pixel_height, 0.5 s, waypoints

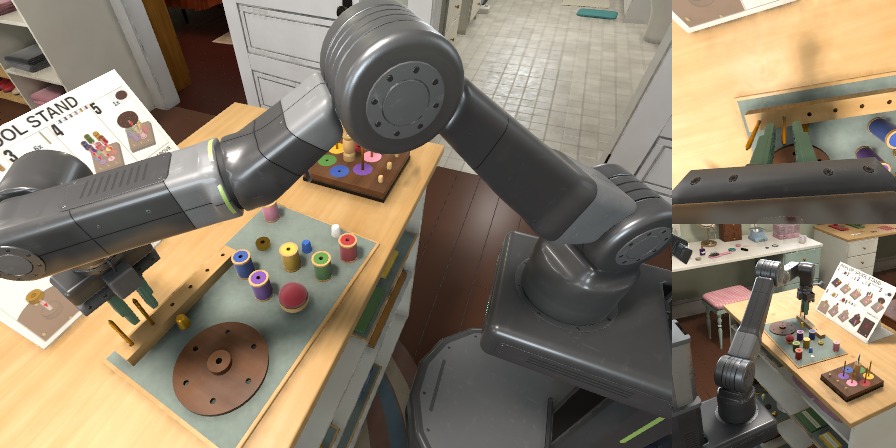R -322 465 303, 0 100 0, 58 0 81, 22. Base. Camera 541, -5 71 70, 100 6 0

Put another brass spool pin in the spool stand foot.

R141309071500500499478 B500500500
